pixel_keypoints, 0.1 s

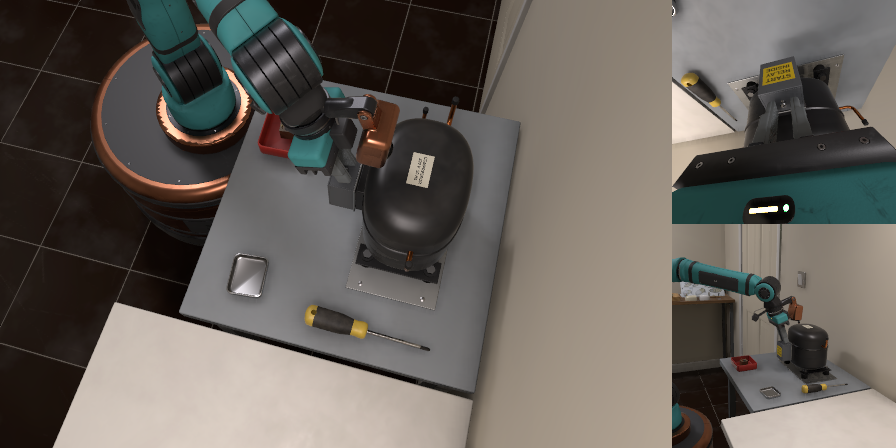R 14 -84 798, 36 42 83, 26 -90 34, 19. Camera 864, -3 -37 -93

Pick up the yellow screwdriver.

R476337484
